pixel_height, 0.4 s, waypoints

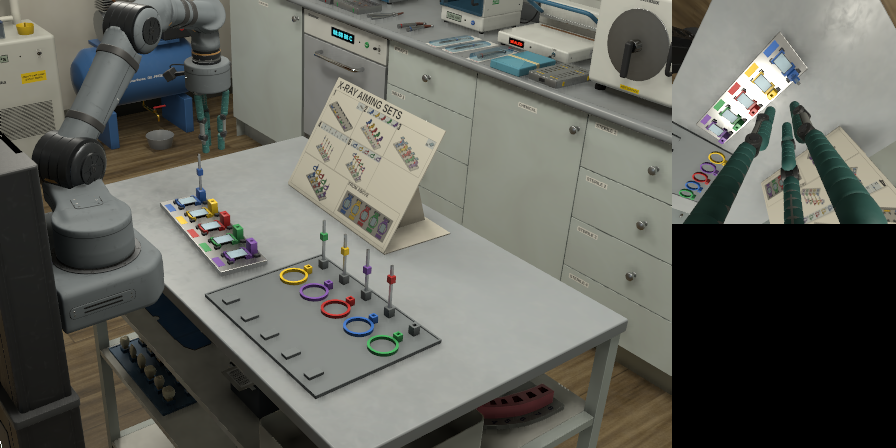R -269 772 1844, 1 100 2, -51 -1 86, 28. Base. Camera 951, 1 47 88, 100 -2 0

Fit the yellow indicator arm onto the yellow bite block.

R249160182498496500500 B500500500
